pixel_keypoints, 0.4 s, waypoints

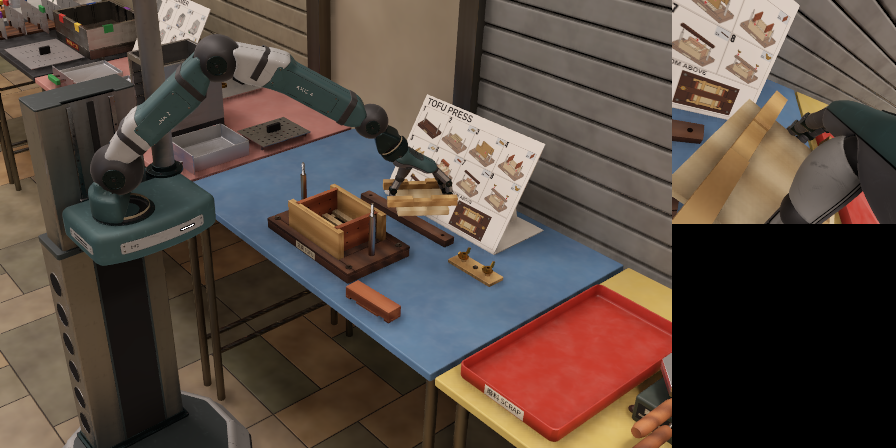R 195 -64 1963, 3 85 53, 100 -5 3, 96, tips 15 -17 120, 21 111 122, 5 110 124. Base. Camera 1965, -1 -86 -51

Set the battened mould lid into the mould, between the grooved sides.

R560355533535426529582418535t499508502i499489503m499493501 B500500501
